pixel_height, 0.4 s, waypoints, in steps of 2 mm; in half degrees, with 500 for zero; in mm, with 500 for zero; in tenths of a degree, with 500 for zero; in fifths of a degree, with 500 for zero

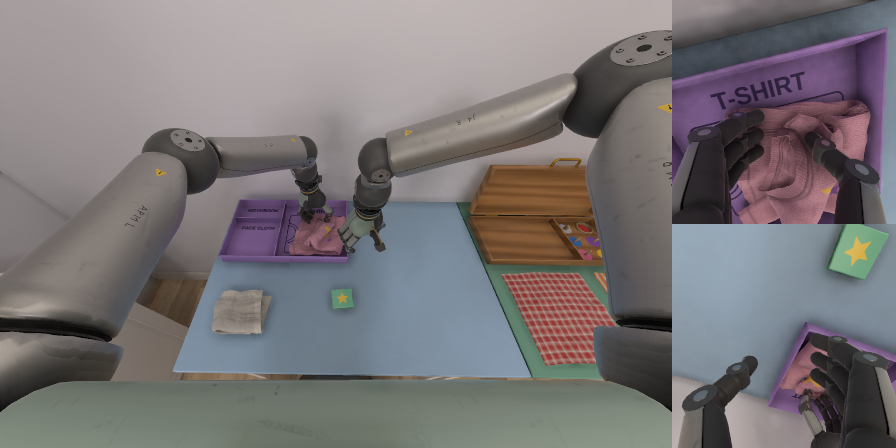R 74 547 375, -1 99 15, -91 5 -40, 61, tips 0 -40 145, 23 38 146, 0 39 147, -23 38 146. L -67 639 532, 11 99 4, 94 -9 -32, 46, tips 0 33 145, 23 -31 146, 0 -31 147, -23 -31 147. Base. Head 0 52. Camera 1452, 0 79 62, 100 0 0

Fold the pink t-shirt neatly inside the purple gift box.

R360237452500500500501t500500500i500500500m500500500r500500500 L317217405500500500500t500499500i500501500m500501500r500501500 B500500500
